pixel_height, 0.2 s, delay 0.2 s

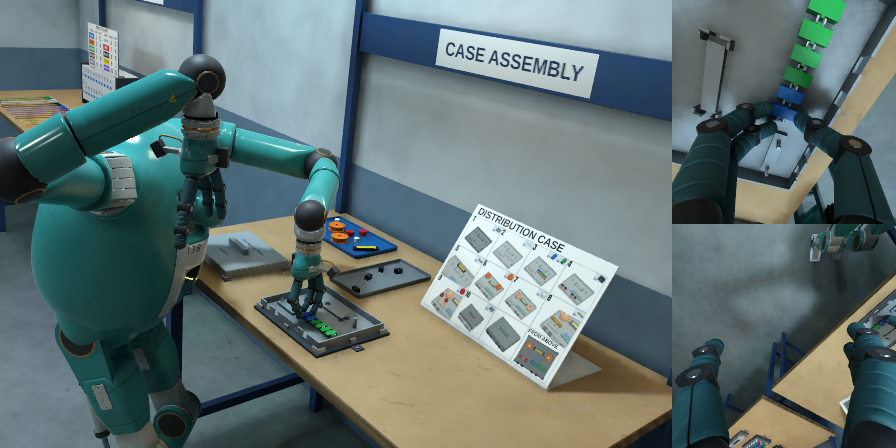R -186 399 1032, 1 100 0, 19 0 98, 126, tips 0 -75 146, 12 74 147, -12 74 147. L -4 742 1422, 2 100 -3, -57 -1 -82, 19, tips 0 19 145, 12 -19 147, -12 -14 146. Base. Camera 780, 3 34 94, 100 -9 0

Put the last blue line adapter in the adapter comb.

R198222381i500500500m500500500 L304309036500500500485t500499500i500502500m500501500 B500500500
